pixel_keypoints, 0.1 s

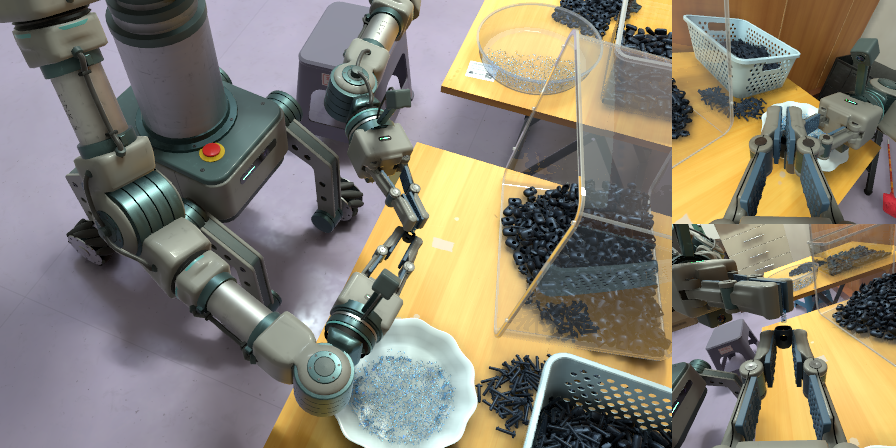R 90 27 864, 48 -69 54, 85 52 -8, 14. L 99 -9 842, 36 82 -45, -91 20 -37, 3. Camera 841, -3 -59 -81

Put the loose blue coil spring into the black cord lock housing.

R525633500559523499572535501 L538383502568491503581486501
